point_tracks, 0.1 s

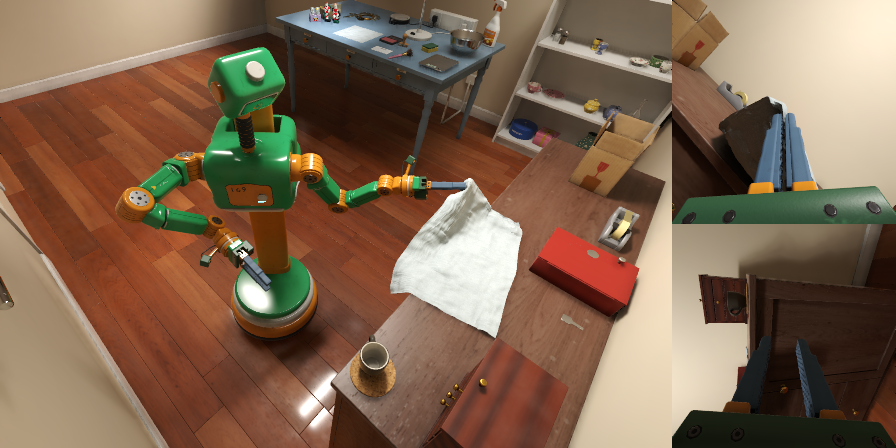R -190 162 915, 71 67 -23, -23 53 81, 30. L 372 -113 1002, 93 4 -36, -35 -12 -93, 3. Camera 1554, 5 -69 -72
0: (236.5, 252.4, 0.942)
1: (265.5, 279.3, 0.894)
2: (264.3, 286.3, 0.935)
10: (419.0, 184.9, 1.045)
11: (460.3, 184.2, 0.992)
12: (460.4, 185.9, 1.013)

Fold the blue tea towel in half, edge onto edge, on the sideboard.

0: (236.5, 252.4, 0.942)
1: (265.5, 279.2, 0.894)
2: (264.3, 286.3, 0.935)
10: (424.7, 182.8, 1.034)
11: (466.8, 184.7, 0.989)
12: (466.1, 185.5, 1.011)
